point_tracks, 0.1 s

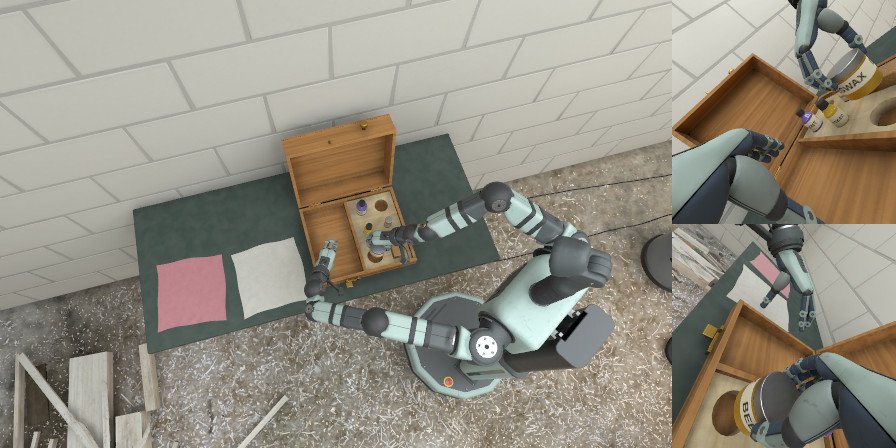R 157 84 1572, 1 35 94, -97 -24 10, 54, tips 13 7 105, 18 73 105, 3 73 105, -11 67 102. L -15 117 1571, 12 -4 99, -23 97 7, 81, tips 13 10 103, 18 -89 104, 3 -89 105, -11 -90 102. Base. Camera 2484, -1 -35 -94
0: (380.7, 235.1, 1.459)
1: (387.5, 248.2, 1.568)
2: (367.9, 243.4, 1.575)
3: (0.013, 0.007, 0.105)
4: (0.018, 0.073, 0.105)
5: (0.003, 0.073, 0.105)
6: (-0.011, 0.067, 0.102)
10: (326.5, 258.9, 1.452)
11: (327.9, 268.0, 1.574)
12: (334.1, 241.5, 1.567)
13: (0.013, 0.010, 0.103)
14: (0.018, -0.089, 0.104)
15: (0.003, -0.089, 0.105)
16: (-0.011, -0.090, 0.102)
base: (0.000, 0.000, 0.000)

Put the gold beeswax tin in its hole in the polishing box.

0: (379.1, 238.8, 1.488)
1: (383.7, 250.9, 1.598)
2: (368.4, 247.1, 1.603)
3: (0.014, 0.026, 0.103)
4: (0.017, 0.062, 0.105)
5: (0.003, 0.067, 0.104)
6: (-0.010, 0.066, 0.102)
10: (326.6, 258.5, 1.452)
11: (328.0, 267.6, 1.575)
12: (334.2, 241.2, 1.568)
